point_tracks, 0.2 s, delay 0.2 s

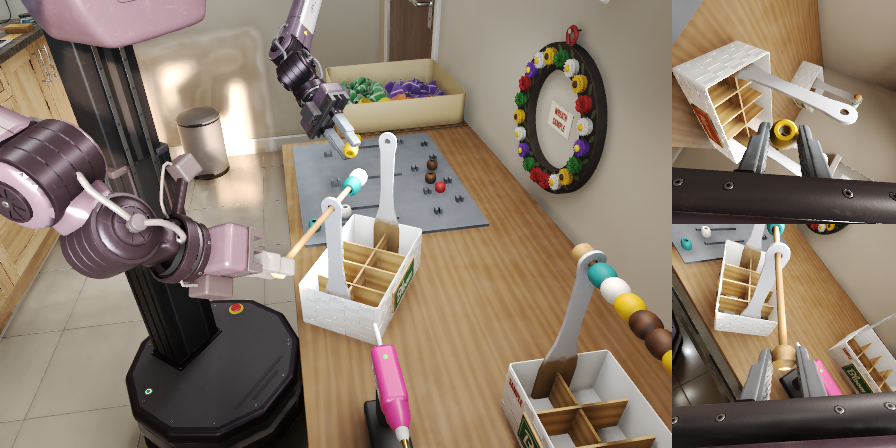R -75 54 600, 62 21 76, 78 -19 -59, 23. L 26 -149 947, 52 80 -31, 42 -55 -72, 28. Base. Camera 656, -5 -82 -57
0: (192.5, 251.2, 0.509)
1: (262.2, 269.4, 0.613)
2: (287.3, 264.7, 0.587)
10: (317.0, 101.7, 0.984)
11: (353.6, 138.0, 0.930)
12: (342.9, 154.2, 0.964)
base: (0.000, 0.000, 0.000)

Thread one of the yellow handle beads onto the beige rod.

0: (192.6, 251.9, 0.509)
1: (265.1, 269.4, 0.610)
2: (284.4, 265.8, 0.590)
10: (320.1, 119.1, 0.922)
11: (347.2, 143.7, 0.829)
12: (343.4, 164.7, 0.857)
